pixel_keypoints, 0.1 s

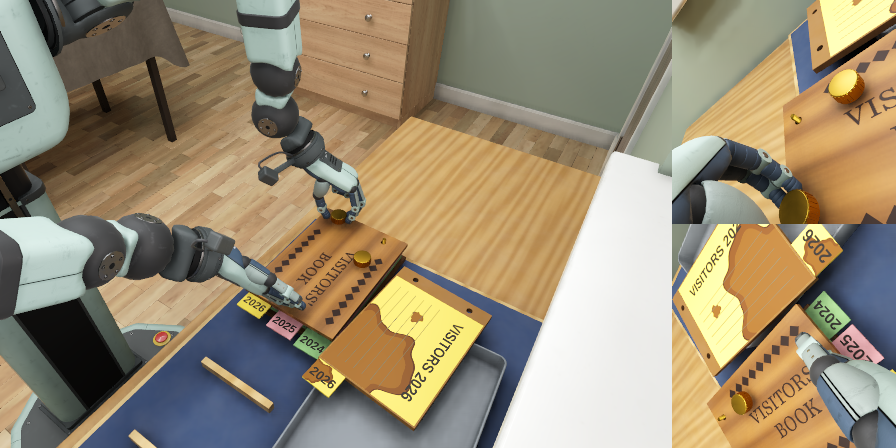R -57 32 625, 71 -45 54, 21 87 45, 25, tips 46 87 62, 22 121 81, 4 129 86, -14 119 85. L 2 -17 790, -2 74 68, -99 -9 7, 25, tips 13 -22 104, 20 -60 106, 6 -59 105, -9 -35 48. Base. Camera 595, 1 -73 -68

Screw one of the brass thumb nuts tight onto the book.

R382608504452513502461560505t500500500i500501499m496505494r500503496 L501396498485486493514481505t500503500i500497500m500498499r500500500
